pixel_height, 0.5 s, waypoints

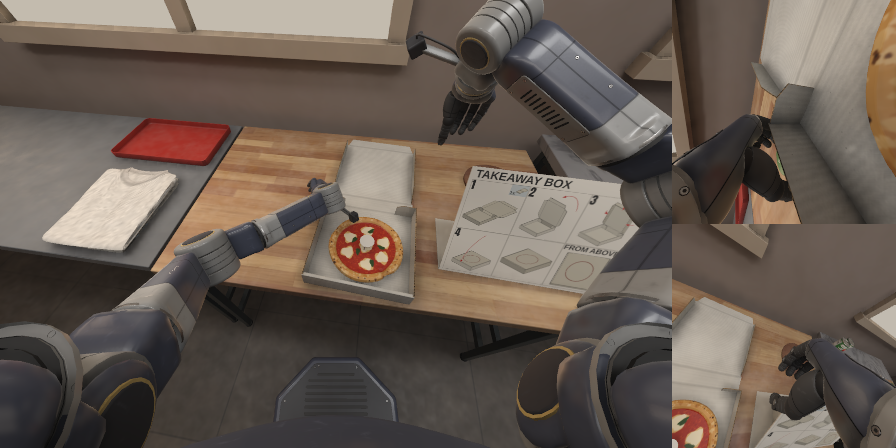R 240 303 466, 0 100 0, 51 0 86, 36, tips 15 22 124, 21 72 126, 4 72 125, -13 73 121, -28 75 109. L -82 628 545, -54 82 17, -30 0 -95, 71, tips 15 -4 124, 21 -90 125, 3 -90 125, -13 -90 122, -28 -92 108. Base. Head 0 54. Camera 647, 0 81 59, 100 0 0

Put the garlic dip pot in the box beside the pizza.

R445132344500500500501t500500500i500500500m500500500r500500500l500500500 L312202019500500500484t500491500i500508500m501508500r500508500l500509501
